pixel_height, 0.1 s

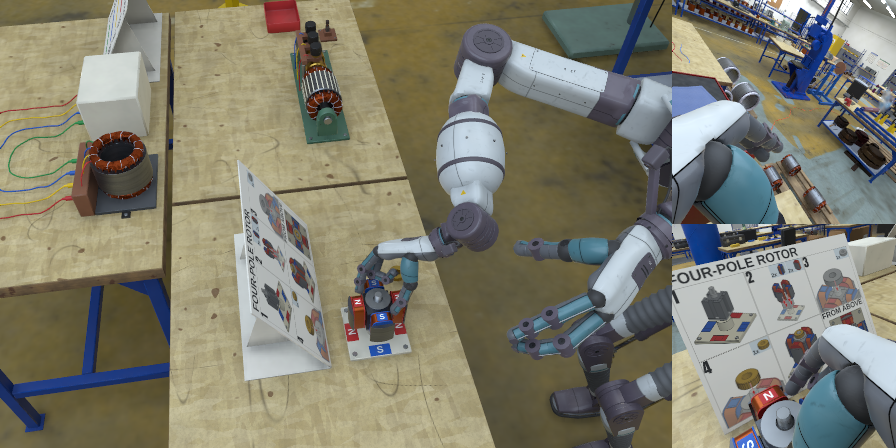R 91 1126 758, -36 79 -50, -81 0 59, 45, tips 22 13 153, 21 104 155, 9 54 88. L 250 690 473, -83 52 19, 21 -3 98, 119, tips 21 14 152, 30 -130 154, 6 -130 154. Base. Camera 1267, 0 76 65, 100 0 0

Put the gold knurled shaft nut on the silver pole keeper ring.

R378295141500500500499t500501500i500498500m500500505 L524290576t500500500 B500500500
